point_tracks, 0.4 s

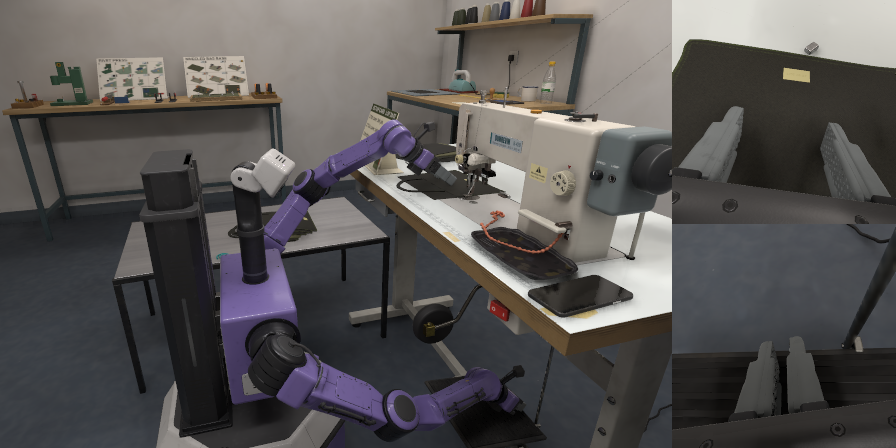R 543 536 1251, 70 48 53, 40 34 -85, 13. L 325 -143 1254, 78 48 40, 24 37 -90, 70. Base. Camera 1127, -1 -93 -38
0: (497.0, 391.5, 1.188)
1: (512.7, 398.6, 1.265)
2: (521.1, 406.2, 1.237)
10: (415.3, 153.3, 1.206)
11: (450.7, 179.4, 1.214)
12: (436.5, 171.5, 1.295)
base: (0.000, 0.000, 0.000)

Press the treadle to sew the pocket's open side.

0: (496.1, 394.6, 1.193)
1: (511.3, 402.3, 1.270)
2: (519.7, 410.1, 1.242)
10: (419.0, 154.2, 1.210)
11: (454.1, 180.4, 1.218)
12: (439.8, 172.5, 1.299)
